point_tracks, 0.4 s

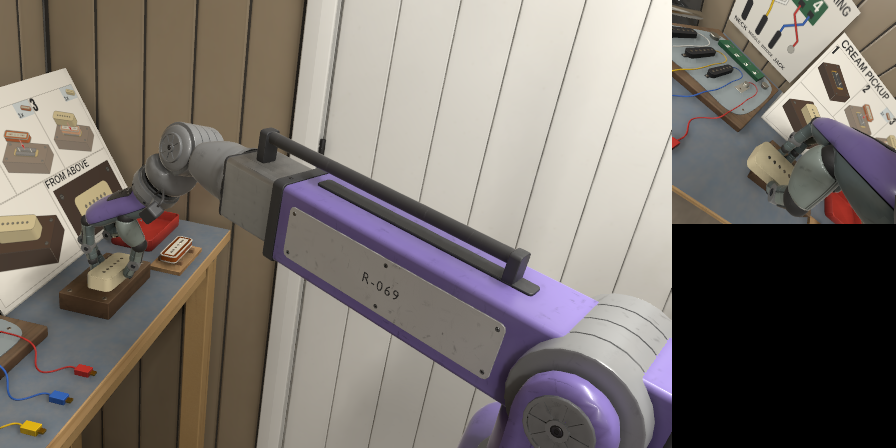R -324 60 930, -14 86 49, -97 -22 11, 32, tips 15 22 122, 23 69 123, 6 69 123, -8 29 64, -17 31 56. Camera 570, 14 -90 -41
0: (107.6, 190.9, 0.871)
1: (127.4, 268.3, 0.927)
2: (94.1, 260.3, 0.933)
3: (0.015, 0.022, 0.122)
4: (0.023, 0.069, 0.123)
5: (0.006, 0.069, 0.123)
6: (-0.008, 0.029, 0.064)
7: (-0.017, 0.031, 0.056)

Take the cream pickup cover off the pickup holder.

0: (110.7, 238.2, 0.844)
1: (127.3, 310.7, 0.907)
2: (103.3, 304.3, 0.911)
3: (0.016, 0.032, 0.120)
4: (0.023, 0.063, 0.122)
5: (0.006, 0.065, 0.122)
6: (-0.008, 0.029, 0.063)
7: (-0.016, 0.031, 0.057)
